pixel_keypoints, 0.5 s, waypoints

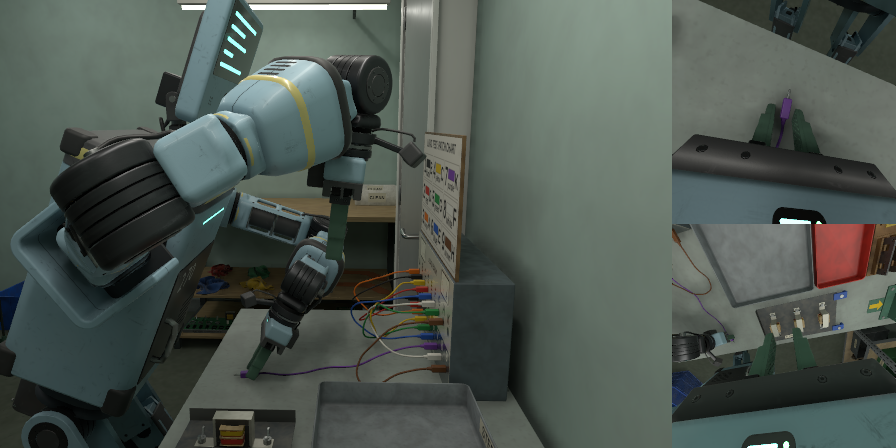R -2 30 662, -12 97 20, -1 20 -98, 25. L -169 296 1029, -50 86 10, -12 -18 98, 25. Base. Camera 508, 0 -98 -19

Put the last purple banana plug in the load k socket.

R509397500 L445638500417708487417715511 B500500500
